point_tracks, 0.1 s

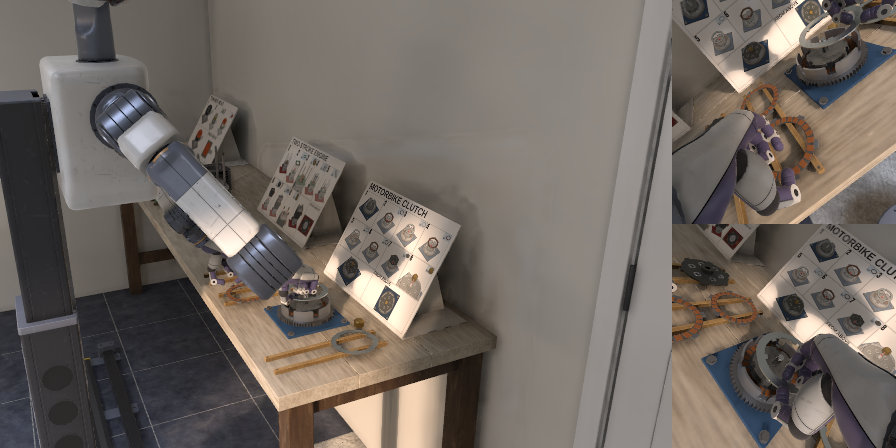R -99 183 1566, -3 85 53, 58 -42 69, 2, tips 18 34 106, 18 59 109, 7 44 67, -10 42 60, -22 41 54. L -279 162 1715, 4 97 23, -95 10 -28, 13, tips 18 -27 106, 17 -67 108, 6 -44 74, -10 -40 66, -22 -39 59. Base. Camera 1570, 1 -94 -35
0: (293.4, 258.2, 1.502)
1: (290.9, 301.2, 1.558)
2: (296.6, 296.6, 1.573)
3: (0.018, 0.034, 0.106)
4: (0.018, 0.059, 0.109)
5: (0.007, 0.044, 0.067)
6: (-0.010, 0.042, 0.060)
7: (-0.022, 0.041, 0.054)
10: (225.6, 240.4, 1.687)
11: (222.9, 285.2, 1.710)
12: (235.5, 283.6, 1.719)
13: (0.018, -0.027, 0.106)
14: (0.017, -0.067, 0.108)
15: (0.006, -0.044, 0.074)
16: (-0.010, -0.040, 0.066)
17: (-0.022, -0.039, 0.059)
base: (0.000, 0.000, 0.000)

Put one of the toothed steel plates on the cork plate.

0: (294.2, 257.4, 1.512)
1: (292.4, 299.6, 1.570)
2: (297.3, 295.3, 1.584)
3: (0.018, 0.037, 0.105)
4: (0.019, 0.054, 0.105)
5: (0.007, 0.044, 0.068)
7: (-0.021, 0.040, 0.053)
10: (223.3, 240.7, 1.693)
11: (220.2, 285.4, 1.715)
12: (232.9, 283.8, 1.725)
16: (-0.010, -0.040, 0.065)
17: (-0.021, -0.039, 0.059)
